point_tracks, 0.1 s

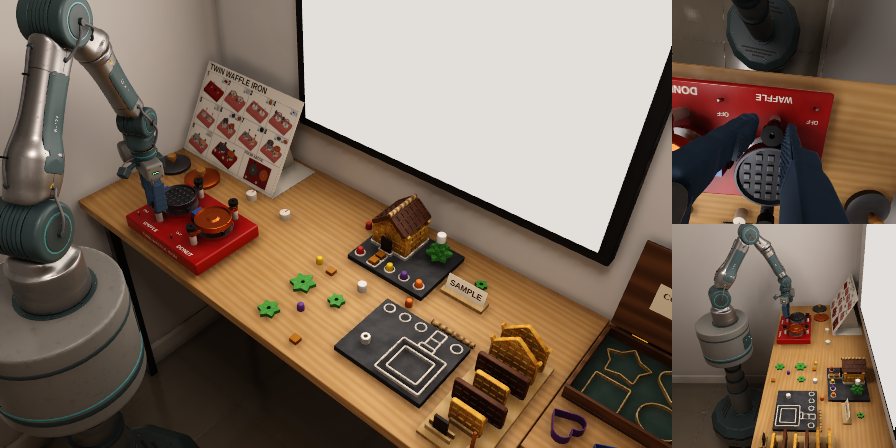R -494 -62 1714, -1 78 63, -61 -50 61, 32. Base. Camera 1139, 0 -77 -63
0: (145.2, 163.0, 1.639)
1: (157.2, 204.7, 1.698)
2: (148.9, 195.4, 1.730)
base: (0.000, 0.000, 0.000)

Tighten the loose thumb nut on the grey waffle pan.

0: (144.5, 162.2, 1.640)
1: (157.2, 204.3, 1.698)
2: (148.3, 194.5, 1.732)
